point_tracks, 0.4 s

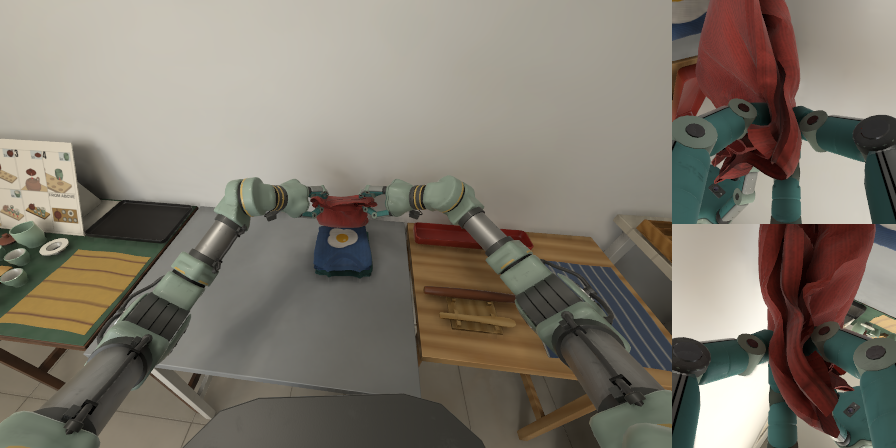R 79 -71 762, -75 -4 66, -57 55 -61, 4, tips 0 -10 143, 10 5 143, -8 3 142. L -40 -69 752, 61 -6 79, -69 -53 49, 4, tips 0 9 144, 10 -6 145, -9 -3 144. Base. Camera 644, 0 -74 -67
0: (402.3, 196.8, 0.683)
1: (365.3, 195.6, 0.769)
2: (360.9, 199.8, 0.755)
3: (0.000, -0.010, 0.143)
4: (0.010, 0.005, 0.143)
5: (-0.008, 0.003, 0.142)
10: (288.2, 197.5, 0.657)
11: (317.6, 195.9, 0.758)
12: (323.4, 200.0, 0.746)
13: (0.000, 0.009, 0.144)
14: (0.010, -0.006, 0.145)
15: (-0.009, -0.003, 0.144)
base: (0.000, 0.000, 0.000)

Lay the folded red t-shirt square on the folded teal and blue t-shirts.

0: (401.1, 196.0, 0.706)
1: (366.5, 194.8, 0.797)
2: (360.0, 200.7, 0.774)
3: (0.000, 0.009, 0.131)
4: (-0.018, -0.010, 0.121)
5: (0.018, -0.010, 0.121)
10: (290.6, 195.5, 0.681)
11: (316.9, 194.1, 0.787)
12: (327.0, 201.2, 0.764)
13: (0.000, -0.012, 0.130)
14: (-0.021, 0.012, 0.119)
15: (0.020, 0.012, 0.120)
